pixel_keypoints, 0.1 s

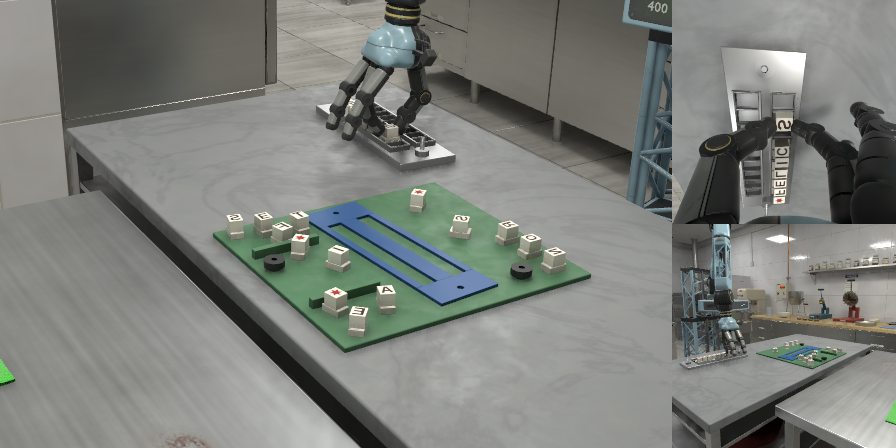R 93 -177 1914, -10 93 36, -89 8 -45, 16, tips 0 -21 175, 30 95 176, 0 18 177, -30 95 176. Camera 702, 2 -91 -42

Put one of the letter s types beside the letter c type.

R560249501557349499547350502t500514495i500500500m500481492r500500500
